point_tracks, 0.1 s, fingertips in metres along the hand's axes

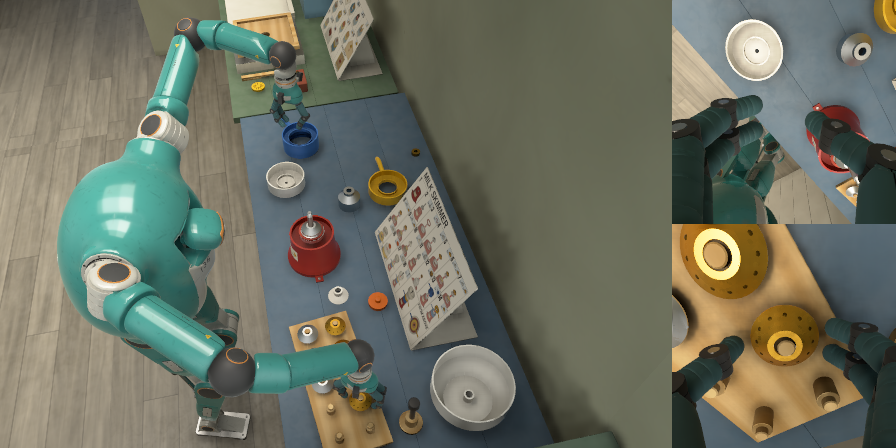R 61 440 1481, 5 63 78, 97 15 -18, 63, tips 0 -41 145, 12 40 147, -12 39 147. L -131 -299 1721, 4 62 78, 89 34 -32, 33, tips 0 26 145, 12 -25 146, -12 -24 146. Base. Camera 1470, -4 -63 -78
0: (358.3, 376.3, 1.387)
1: (343.2, 392.8, 1.488)
2: (375.2, 399.7, 1.473)
3 thumb: (0.000, -0.041, 0.145)
4 index: (0.012, 0.040, 0.147)
5 middle: (-0.012, 0.039, 0.147)
10: (286.2, 89.1, 1.627)
11: (298.3, 124.2, 1.713)
12: (282.9, 119.1, 1.730)
13 thumb: (0.000, 0.026, 0.145)
14 index: (0.012, -0.025, 0.146)
15 middle: (-0.012, -0.024, 0.146)
base: (0.000, 0.000, 0.000)

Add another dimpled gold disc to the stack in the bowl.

0: (358.3, 377.9, 1.394)
1: (345.0, 394.6, 1.495)
2: (373.4, 400.7, 1.481)
3 thumb: (0.000, -0.036, 0.145)
4 index: (0.012, 0.035, 0.147)
5 middle: (-0.012, 0.034, 0.147)
10: (286.1, 89.0, 1.627)
11: (298.2, 124.2, 1.713)
12: (282.7, 119.0, 1.730)
13 thumb: (0.000, 0.025, 0.145)
15 middle: (-0.012, -0.025, 0.146)
